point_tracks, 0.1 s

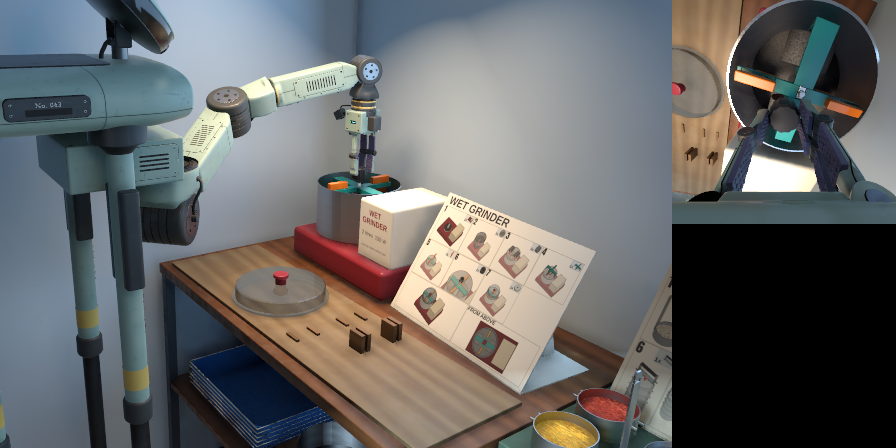R 62 -148 1816, -4 95 32, 60 -23 76, 38. Base. Camera 1479, 4 -94 -33
0: (361.7, 119.3, 1.777)
1: (352.6, 167.4, 1.794)
2: (365.6, 163.6, 1.838)
base: (0.000, 0.000, 0.000)

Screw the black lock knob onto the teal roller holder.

0: (361.3, 119.4, 1.802)
1: (354.4, 166.7, 1.822)
2: (363.3, 163.0, 1.862)
